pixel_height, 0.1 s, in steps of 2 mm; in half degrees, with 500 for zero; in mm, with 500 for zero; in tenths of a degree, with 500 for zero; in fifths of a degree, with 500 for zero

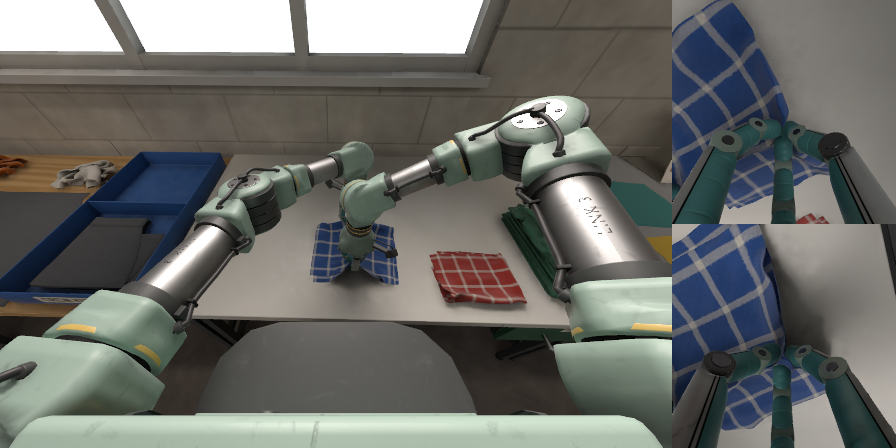R 52 550 335, -1 100 -1, -88 -1 -47, 3, tips 0 -12 146, 4 3 147, -11 4 145. L 57 548 495, 4 100 4, 10 -4 99, 2, tips 0 5 148, 9 -6 147, -8 -6 147. Base. Head 0 49. Camera 1430, 0 75 66, 100 0 0

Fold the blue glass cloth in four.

R353259446500500500518t500522486i472483474m526487481 L353216447500500500529t500473481i470518475m530518474 B500500500
